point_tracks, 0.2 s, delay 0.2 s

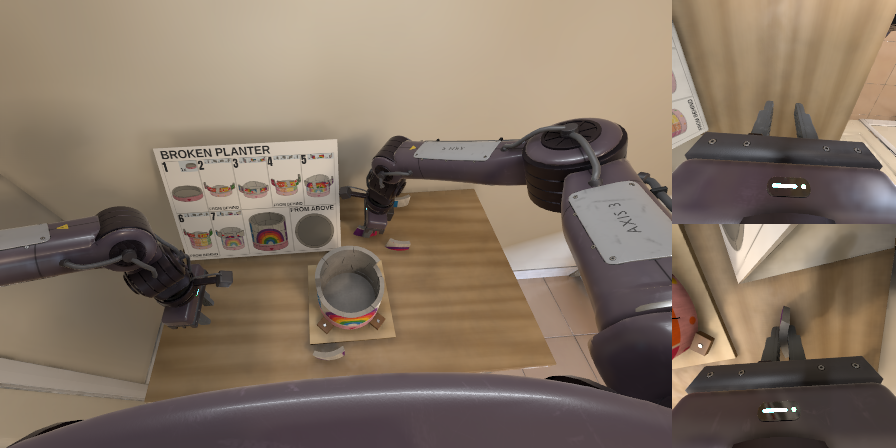R 87 20 808, -14 56 82, 4 -82 57, 10. L -284 191 620, 0 57 82, 7 82 -57, 30. Base. Camera 700, 0 -57 -82
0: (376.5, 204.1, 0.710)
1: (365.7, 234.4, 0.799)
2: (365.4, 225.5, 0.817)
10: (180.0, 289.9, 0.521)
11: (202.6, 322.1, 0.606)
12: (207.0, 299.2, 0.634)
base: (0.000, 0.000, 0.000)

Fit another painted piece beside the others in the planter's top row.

0: (378.0, 197.1, 0.686)
1: (366.6, 227.6, 0.779)
2: (366.4, 221.6, 0.790)
10: (180.1, 289.8, 0.522)
11: (202.6, 322.0, 0.606)
12: (207.0, 299.1, 0.635)
